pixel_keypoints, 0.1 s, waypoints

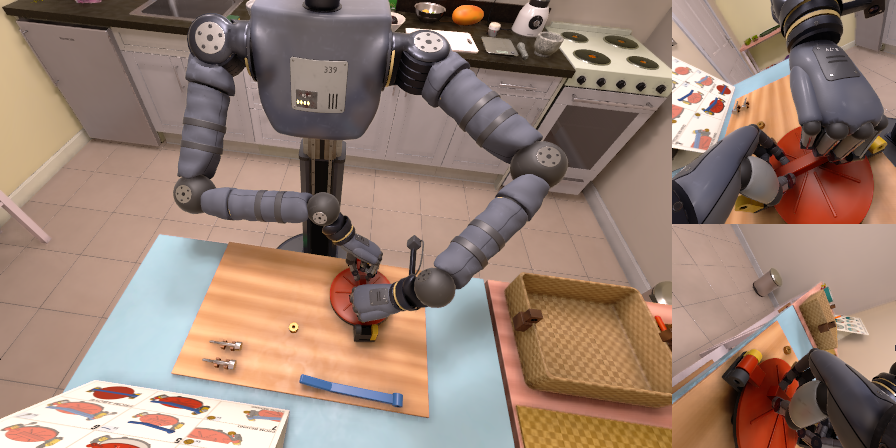R 68 134 814, -4 88 47, 100 2 5, 3, tips 16 34 123, 16 60 124, 7 45 63, -10 43 56, -22 42 51. L 67 190 771, -6 45 89, 100 1 6, 3, tips 15 -34 123, 16 -60 124, 7 -45 63, -10 -43 56, -22 -42 51. Camera 770, 5 -63 -77

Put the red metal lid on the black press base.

R530516500522577500528577499t502519492i503481492m500500500r500500500l500500500 L535596500531616499524616500t503481492i503519492m500500500r500500500l501501500
